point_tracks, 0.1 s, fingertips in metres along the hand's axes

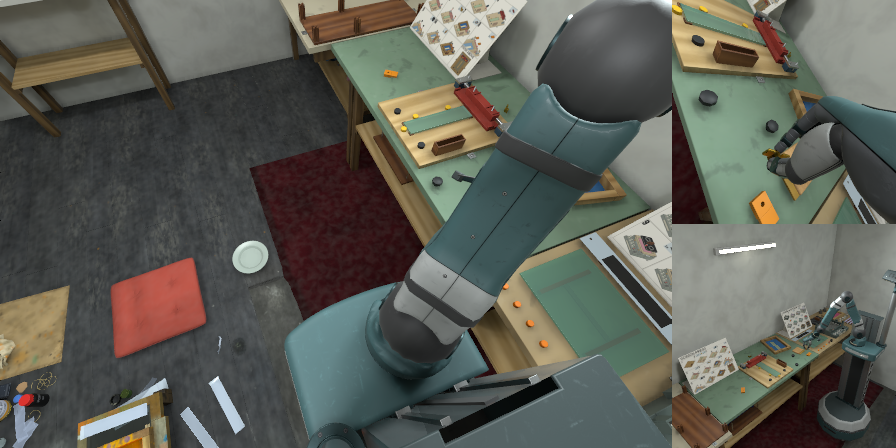R 378 -64 809, 0 50 87, 62 -68 39, 2, tips 15 34 124, 16 58 126, 6 44 67. Base. Camera 766, 0 -50 -87
0: (503.1, 167.8, 0.705)
1: (479.7, 200.9, 0.805)
2: (483.3, 195.4, 0.813)
3 thumb: (0.015, 0.034, 0.124)
4 index: (0.016, 0.058, 0.126)
5 middle: (0.006, 0.044, 0.067)
base: (0.000, 0.000, 0.000)

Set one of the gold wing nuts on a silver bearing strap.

0: (506.2, 163.5, 0.693)
1: (482.1, 197.5, 0.792)
2: (485.5, 192.5, 0.800)
3 thumb: (0.016, 0.039, 0.123)
4 index: (0.017, 0.054, 0.124)
